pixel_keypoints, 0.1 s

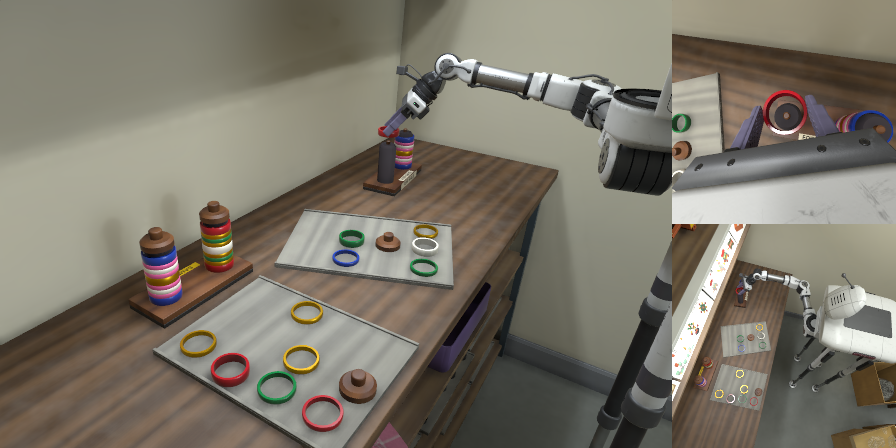R 148 -270 1377, -65 62 44, 15 -46 88, 58. Base. Camera 588, 3 -88 -47

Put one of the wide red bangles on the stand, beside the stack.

R582320507551372509552360504 B500500500
